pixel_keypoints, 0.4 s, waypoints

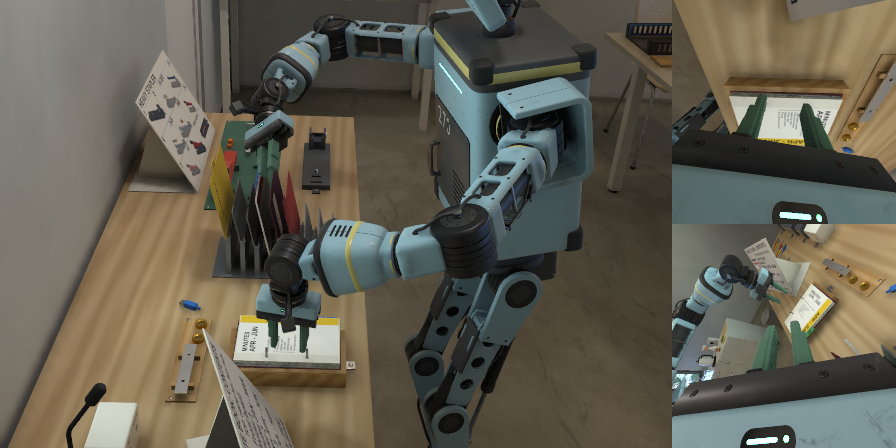R -147 -121 1829, 2 81 -58, -73 40 55, 18. L -89 224 1607, -4 78 63, -98 -15 13, 45. Base. Camera 1916, 4 -86 -51

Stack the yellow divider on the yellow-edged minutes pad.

R392287525403352544388360538 L452606500 B500500500
